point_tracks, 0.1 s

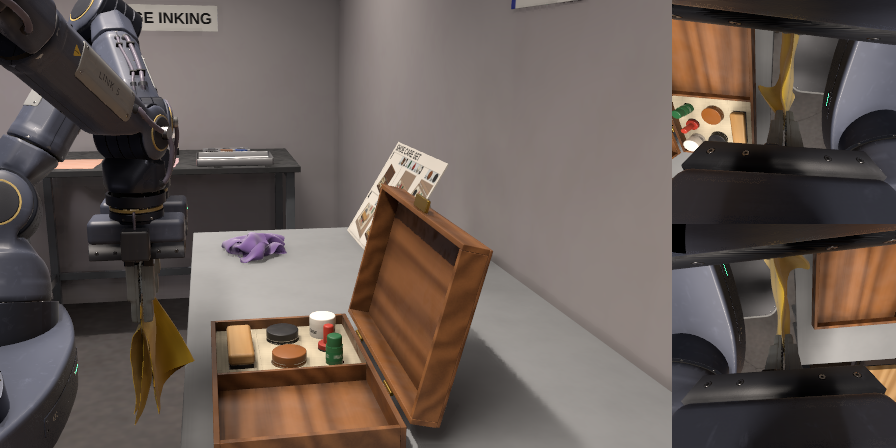R -241 109 877, -1 97 24, 98 -3 17, 3. L -261 83 983, -1 97 24, -98 3 -18, 3. Base. Camera 1366, 1 -97 -24
0: (136.1, 216.3, 0.849)
1: (132.1, 310.5, 0.875)
2: (151.0, 309.5, 0.879)
10: (143.6, 198.5, 0.954)
11: (139.7, 282.9, 0.981)
12: (156.3, 282.2, 0.985)
base: (0.000, 0.000, 0.000)

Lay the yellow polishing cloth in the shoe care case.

0: (136.1, 216.3, 0.849)
1: (132.2, 310.4, 0.876)
2: (151.0, 309.4, 0.880)
10: (143.7, 198.5, 0.954)
11: (140.7, 282.9, 0.981)
12: (155.4, 282.2, 0.985)
